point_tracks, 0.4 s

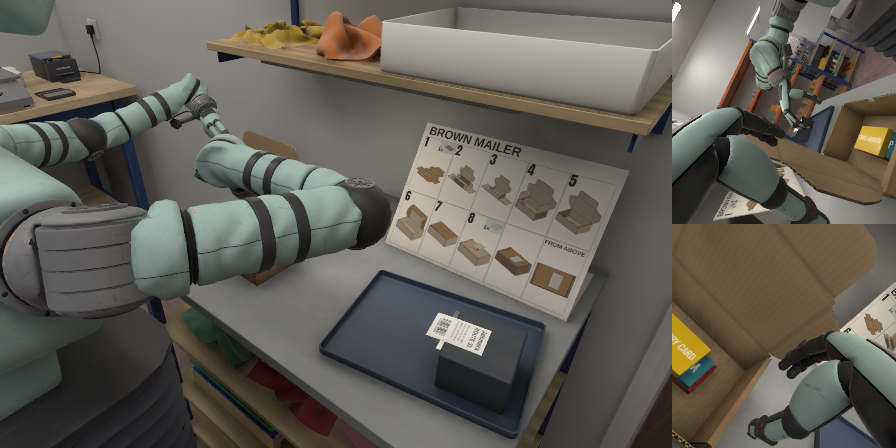R -134 -1 921, 0 85 53, 66 -40 63, 56, tips 13 6 105, 18 74 105, 4 74 105. L -264 -180 1093, 49 85 20, -33 -3 94, 81, tips 13 9 104, 18 -87 105, 4 -87 105. Base. Camera 1415, -1 -85 -52
0: (264.4, 169.2, 0.857)
1: (255.2, 230.3, 0.897)
2: (283.1, 215.5, 0.945)
3: (0.013, 0.006, 0.105)
4: (0.018, 0.074, 0.105)
5: (0.004, 0.074, 0.105)
10: (199.0, 104.4, 1.069)
11: (224.3, 151.5, 1.140)
12: (228.5, 146.2, 1.045)
13: (0.013, 0.009, 0.104)
14: (0.018, -0.087, 0.105)
15: (0.004, -0.087, 0.105)
base: (0.000, 0.000, 0.000)

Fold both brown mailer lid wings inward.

0: (271.7, 162.4, 0.848)
1: (264.6, 225.2, 0.888)
2: (289.6, 206.7, 0.943)
3: (0.013, 0.003, 0.105)
4: (0.018, 0.076, 0.105)
5: (0.004, 0.076, 0.105)
10: (199.0, 104.4, 1.069)
11: (224.2, 151.5, 1.141)
12: (228.4, 146.2, 1.046)
14: (0.018, -0.088, 0.105)
15: (0.004, -0.088, 0.105)
